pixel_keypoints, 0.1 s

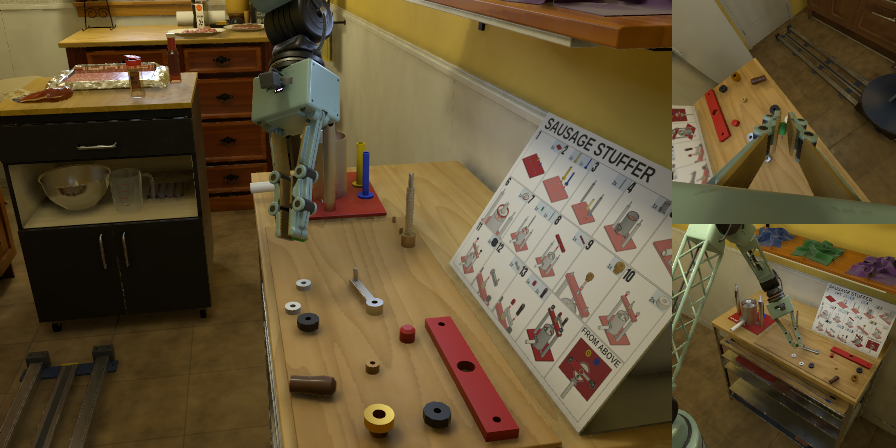R -66 -1 922, -2 97 -24, -80 13 58, 12. Base. Camera 1378, -1 -91 -41

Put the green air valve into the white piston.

R447375555458470543443477533 B500500500
